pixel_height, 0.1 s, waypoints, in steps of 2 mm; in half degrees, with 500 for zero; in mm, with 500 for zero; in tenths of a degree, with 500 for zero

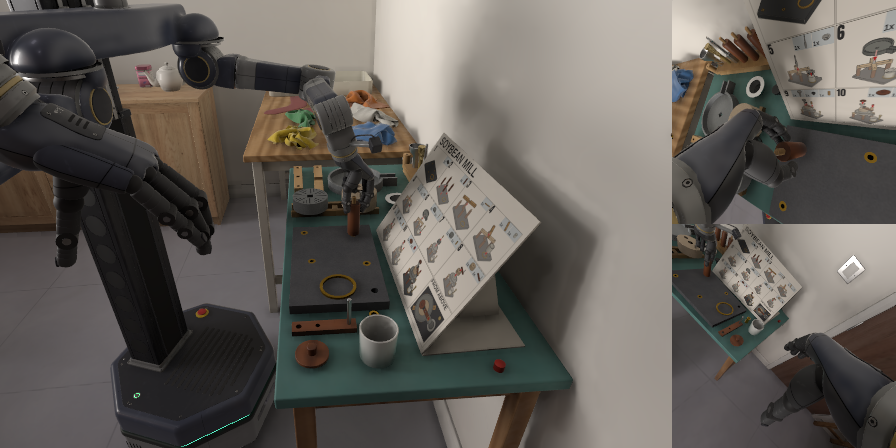R -191 207 317, 0 100 0, 94 0 34, 96, tips 15 -12 123, 21 106 124, 4 106 125, -13 107 122, -28 104 102. L 41 457 853, -19 96 -20, -66 -28 -70, 33, tips 16 -23 124, 24 -71 125, 6 -71 125, -10 -40 65, -22 -39 59. Base. Camera 1301, 0 51 86, 100 1 0

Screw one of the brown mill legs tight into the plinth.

R135242547501500499500 L353206421500476501501t499500500i500501500m500500500r500500501l501500501 B500500499
